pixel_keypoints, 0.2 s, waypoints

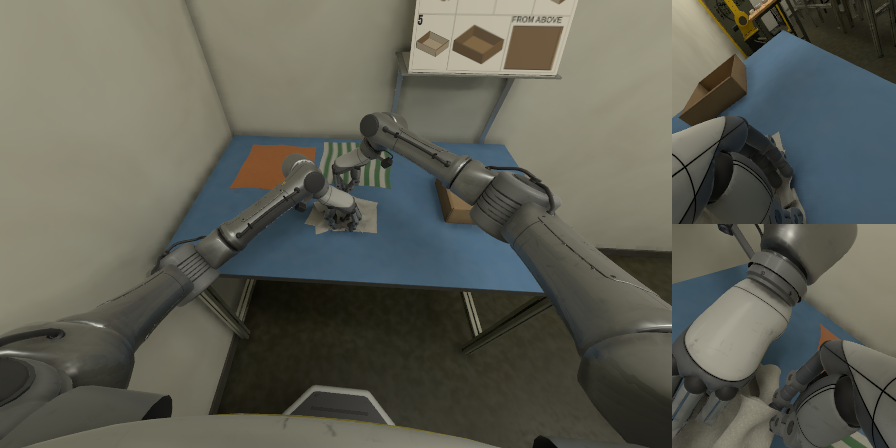R 30 -105 792, 0 66 75, -100 -6 5, 0, tips 18 47 132, 26 59 136, 6 43 131, -11 51 132. L 16 7 774, 0 63 77, -100 0 0, 32, tips 15 -31 134, 25 -80 135, 7 -77 135, -12 -56 132. Base. Head 5 50. Camera 1415, 0 -64 -77

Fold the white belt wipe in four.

R510402500t504532483i494476488m499497498r500500500 L504462504496503503509503503t501497500i499501500m500500500r500504500 B500500500
